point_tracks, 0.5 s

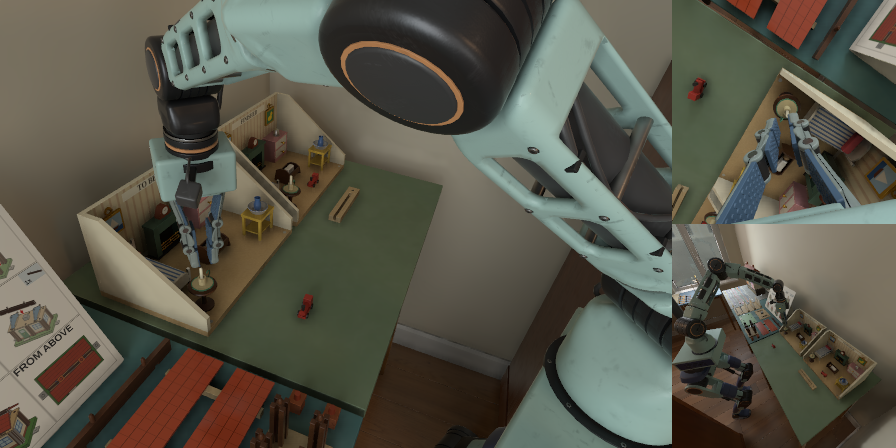R -201 40 653, -12 76 64, -89 19 -40, 15. Base. Camera 557, 10 -81 -58
0: (195.4, 184.8, 0.577)
1: (213.6, 247.2, 0.660)
2: (189.9, 252.3, 0.646)
base: (0.000, 0.000, 0.000)

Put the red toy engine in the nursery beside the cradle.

0: (271.0, 189.7, 0.592)
1: (285.4, 243.3, 0.690)
2: (252.3, 267.7, 0.639)
